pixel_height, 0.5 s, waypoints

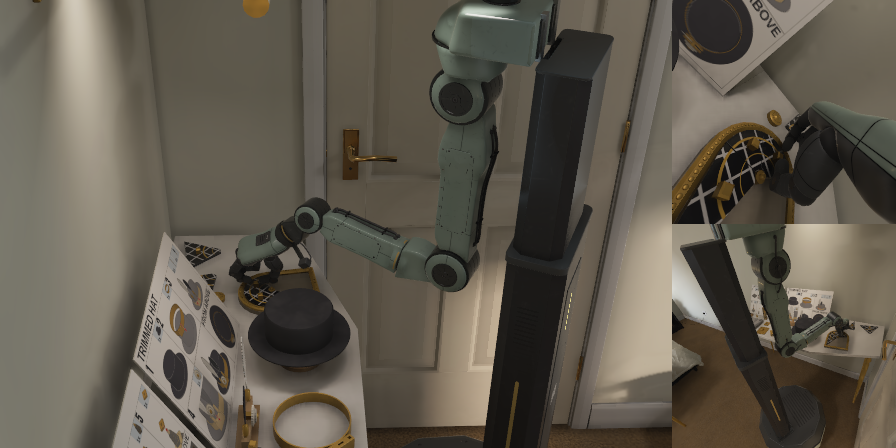R -196 1277 1761, -11 96 26, -99 -11 -3, 8, tips 23 35 128, 25 71 131, 8 54 77, -13 51 68. Base. Camera 1307, 0 53 85, 100 0 0

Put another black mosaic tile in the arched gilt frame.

R220269048492436495502t500500500i499507499m500499512r500498511 B500500500
